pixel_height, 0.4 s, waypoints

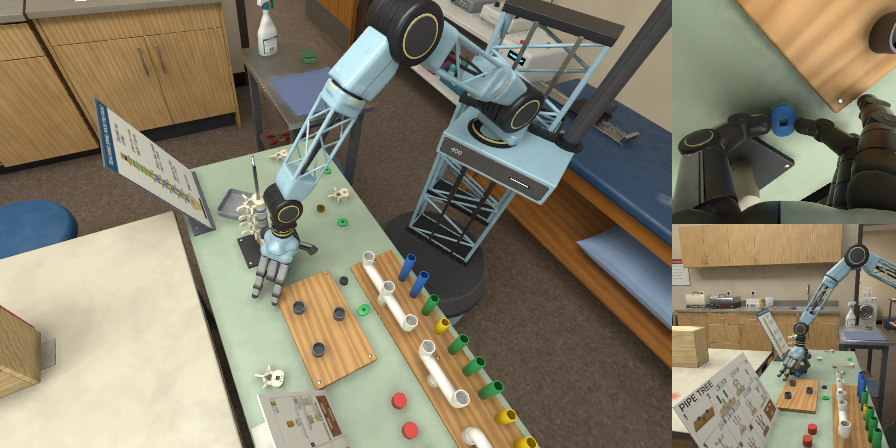R -92 914 541, -4 99 -10, -35 -11 -93, 27, tips 0 -27 158, 30 102 173, 0 23 160, -30 106 172. Base. Camera 934, 6 78 62, 100 -8 0

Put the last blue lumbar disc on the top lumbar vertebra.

R280258085501510500486t500502499i500498501m500496498r500505496 B501500500
